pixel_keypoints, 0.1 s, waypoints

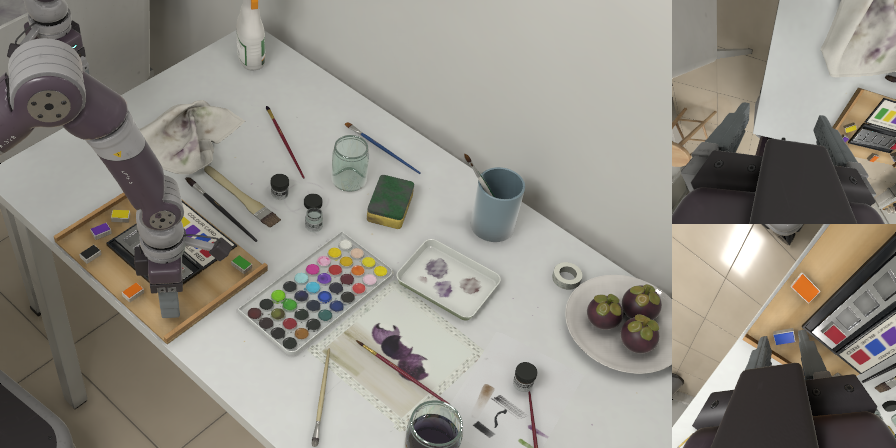R -266 119 1690, -4 67 74, -11 -74 67, 41. L -483 -247 1860, -4 67 74, 78 49 -39, 94. Base. Camera 1385, 4 -67 -74

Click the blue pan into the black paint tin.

R329545507 L218209500
